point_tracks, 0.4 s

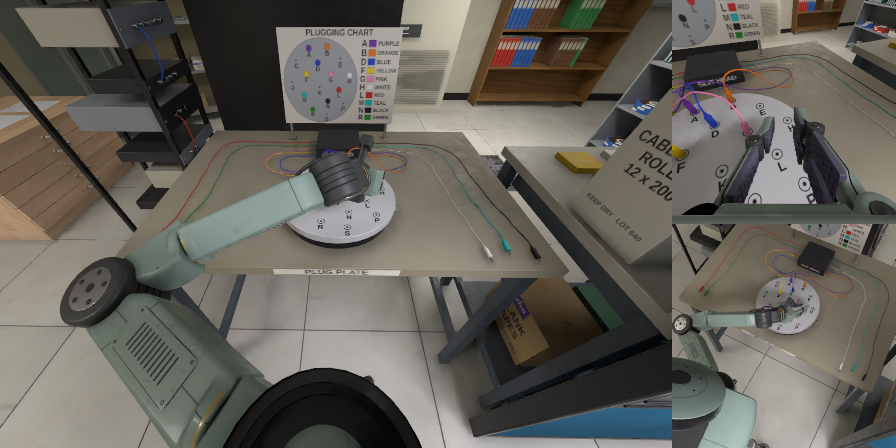R 93 -115 614, 38 -18 91, 90 29 -32, 24. Base. Camera 1301, 0 -70 -71
0: (358.2, 177.8, 0.505)
1: (364.1, 175.0, 0.621)
2: (380.9, 178.9, 0.607)
base: (0.000, 0.000, 0.000)

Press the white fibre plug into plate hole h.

0: (404.7, 172.1, 0.478)
1: (393.3, 184.0, 0.600)
2: (411.8, 187.3, 0.590)
